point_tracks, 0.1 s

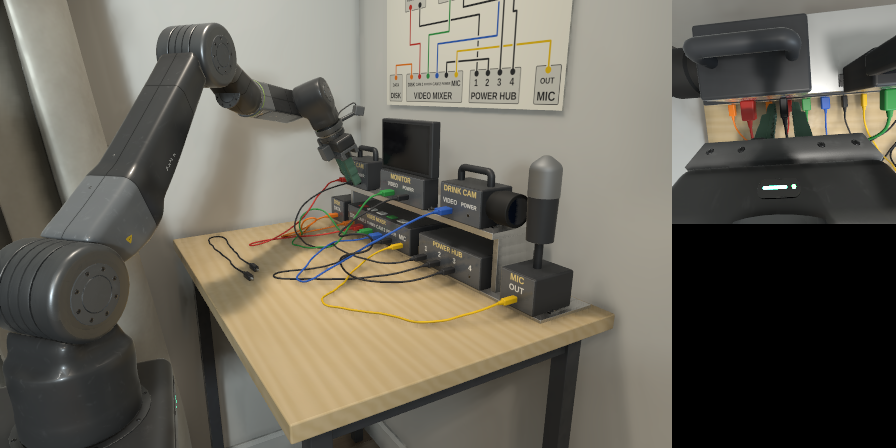R 42 -114 1228, 41 80 43, 45 23 -86, 22. Base. Camera 375, -3 -96 -27
0: (332.1, 135.5, 1.177)
1: (347.9, 176.4, 1.246)
2: (355.9, 178.9, 1.210)
base: (0.000, 0.000, 0.000)

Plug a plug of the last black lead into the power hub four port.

0: (328.7, 133.2, 1.172)
1: (344.8, 174.4, 1.241)
2: (352.7, 176.9, 1.205)
